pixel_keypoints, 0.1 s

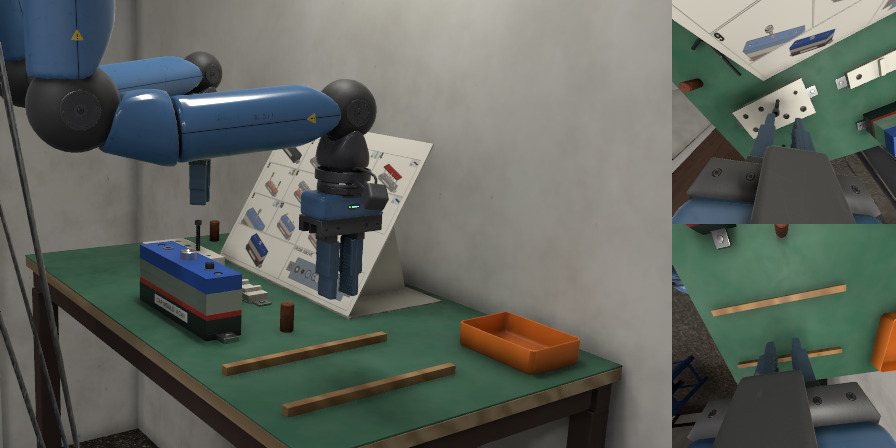R 3 79 1094, -4 98 21, 81 -9 59, 23. L -249 -50 1569, -4 98 21, -3 20 -98, 26. Base. Camera 415, 4 -98 -21

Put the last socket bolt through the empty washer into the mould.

R505453500 L364367509364467509363461509 B500500500
